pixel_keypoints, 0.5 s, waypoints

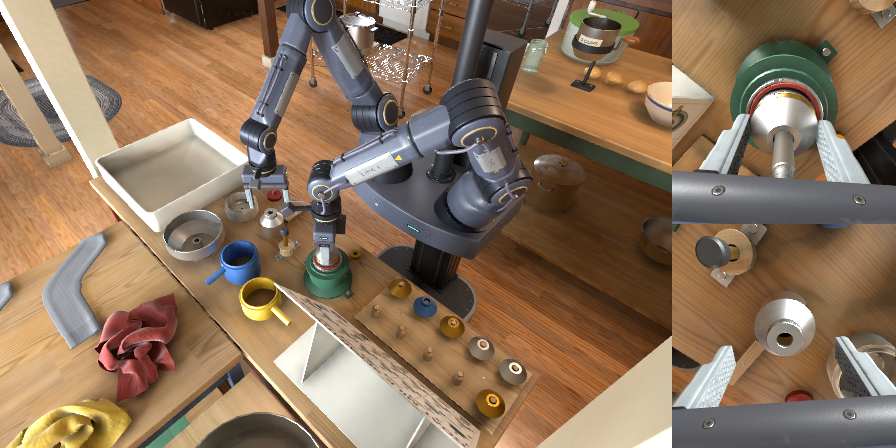R -186 -58 1133, 0 69 72, -100 0 0, 86. L -22 65 1005, 0 69 72, 9 -72 69, 56. Base. Camera 1670, 0 -69 -72

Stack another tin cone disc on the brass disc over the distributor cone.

R428418500 L489489504492520508489560500 B500500500
